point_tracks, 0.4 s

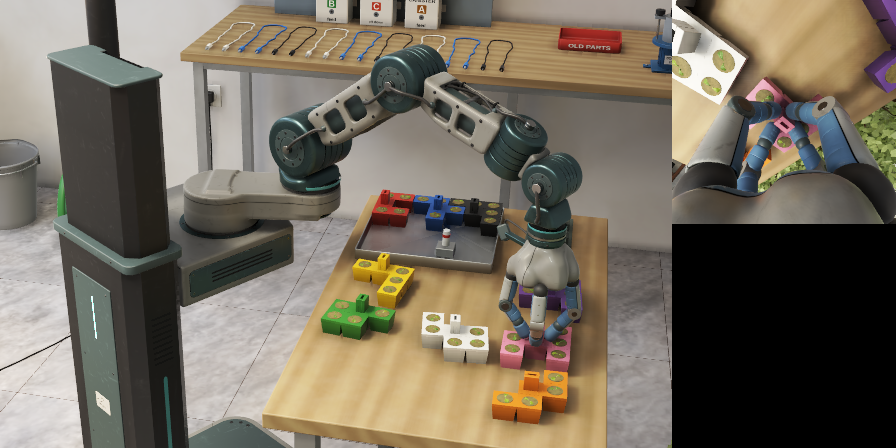R 322 169 1720, 0 90 43, 97 10 -20, 19, tips 0 -18 158, 17 0 158, 0 20 158, -21 0 157. Base. Camera 1740, 1 -90 -43
0: (542.7, 262.0, 1.668)
1: (523.7, 326.9, 1.724)
2: (548.4, 329.8, 1.716)
3: (0.000, -0.018, 0.158)
4: (0.017, 0.000, 0.158)
5: (0.000, 0.020, 0.158)
6: (-0.021, 0.000, 0.157)
base: (0.000, 0.000, 0.000)

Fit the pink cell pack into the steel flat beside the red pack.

0: (543.2, 257.8, 1.665)
1: (523.9, 322.9, 1.721)
2: (549.1, 325.9, 1.713)
3: (0.000, -0.018, 0.157)
4: (0.013, 0.000, 0.156)
5: (0.000, 0.019, 0.157)
6: (-0.015, 0.000, 0.157)
